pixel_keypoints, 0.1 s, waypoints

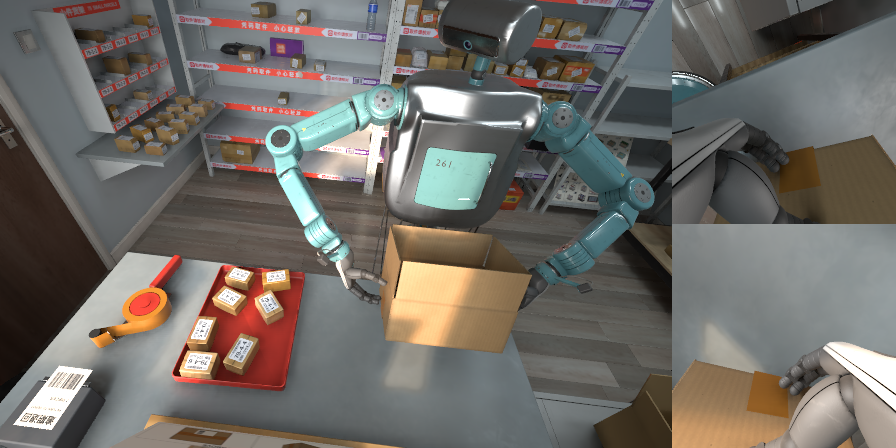R 114 179 825, 89 39 -25, -12 72 68, 71, tips 18 4 125, 21 89 125, 4 92 125. L 432 212 818, -96 19 -21, 0 -73 -68, 70, tips 19 -4 125, 21 -88 125, 5 -90 125. Base. Camera 797, 6 -75 -66

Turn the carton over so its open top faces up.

R506570503547591509541611502t492502500i500500500m500494500 L693600504661609506650630506t496499500m499502501 B500500500
